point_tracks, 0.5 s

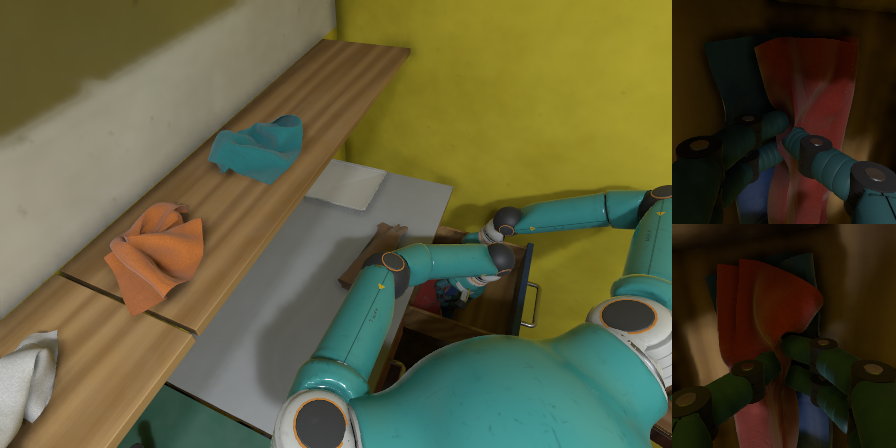R 347 118 1150, -29 53 80, 84 54 -5, 0, tips 0 -10 146, 12 7 147, -12 7 147. L 289 200 1073, -29 52 80, -84 -54 4, 0, tips 0 7 146, 12 -5 148, -12 -6 147. Base. Camera 1659, -7 -70 -71
0: (480.3, 243.5, 1.055)
1: (452.9, 262.1, 1.151)
2: (458.9, 265.9, 1.150)
3: (0.000, -0.010, 0.146)
4: (0.012, 0.007, 0.147)
5: (-0.012, 0.007, 0.147)
10: (467.8, 279.4, 0.977)
11: (439.7, 295.7, 1.074)
12: (446.0, 299.8, 1.073)
13: (0.000, 0.007, 0.146)
14: (0.012, -0.005, 0.148)
15: (-0.012, -0.006, 0.147)
base: (0.000, 0.000, 0.000)

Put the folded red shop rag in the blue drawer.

0: (478.7, 244.3, 1.058)
1: (453.8, 264.1, 1.154)
2: (460.0, 267.7, 1.152)
3: (0.000, 0.002, 0.140)
4: (0.012, -0.004, 0.142)
5: (-0.012, -0.002, 0.143)
10: (466.4, 279.9, 0.981)
11: (440.9, 297.5, 1.078)
12: (447.5, 301.4, 1.076)
13: (0.000, -0.005, 0.140)
14: (0.012, 0.006, 0.143)
15: (-0.012, 0.003, 0.143)
